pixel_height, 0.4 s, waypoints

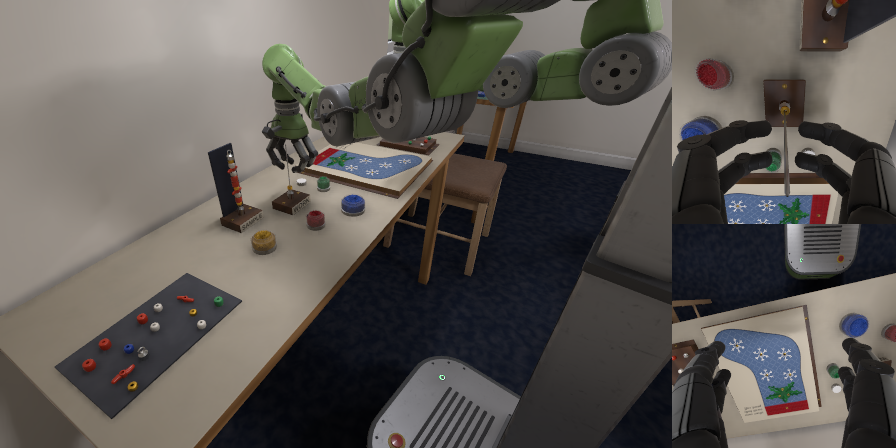R 167 289 948, 0 100 0, -67 0 -74, 126, tips 18 -74 147, 18 74 147, -18 74 147, -18 -74 147. L -123 391 857, 0 100 0, -84 0 54, 26, tips 18 21 131, 18 -20 131, -18 -20 130, -18 20 130. Base. Camera 495, -1 55 83, 100 2 0

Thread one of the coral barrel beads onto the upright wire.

R399117206 L292163118500500500501t500500500i500500500m500499500r500501500
